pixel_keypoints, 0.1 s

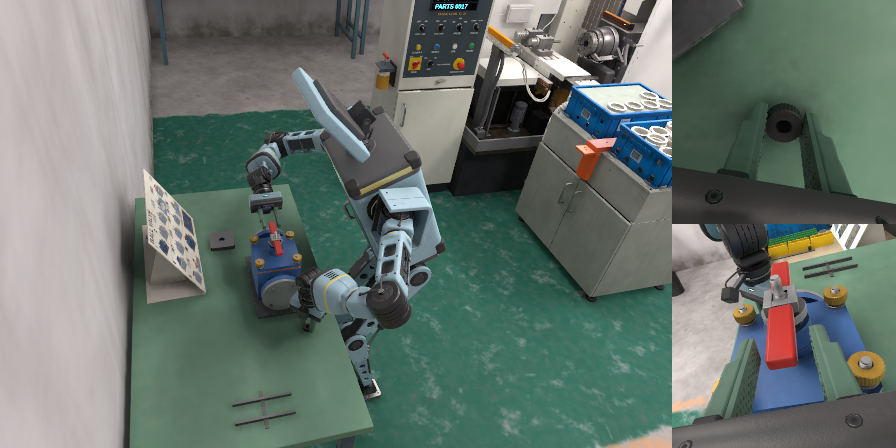R -220 2 1784, 27 80 -54, -95 14 -28, 40. L -93 332 1708, -8 77 63, 87 37 -33, 26. Base. Camera 1357, 8 -77 -63

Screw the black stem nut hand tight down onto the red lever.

R428459500437498497432500503 L472613500474652503468649497 B500500500
